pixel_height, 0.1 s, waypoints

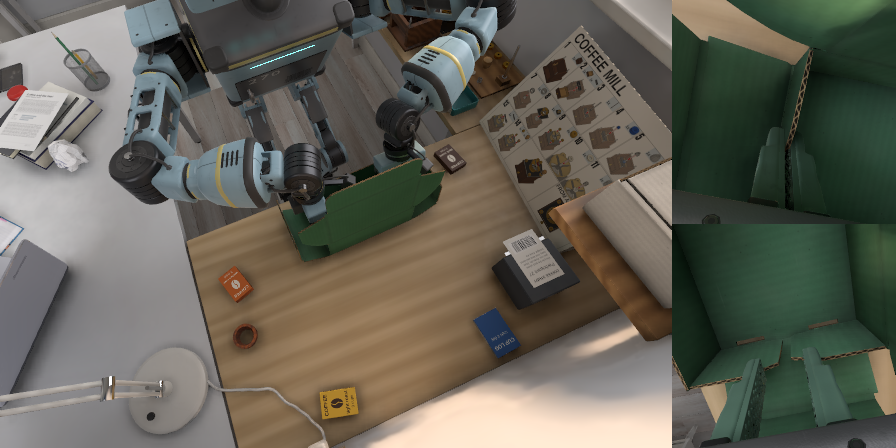R -93 739 346, 0 100 0, 40 0 -92, 31. L 118 774 428, 11 95 -30, -93 -1 -38, 2. Base. Camera 816, -5 91 40, 100 6 0

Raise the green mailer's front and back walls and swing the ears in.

R315218066499501500499 L400191040500500501514 B500500500
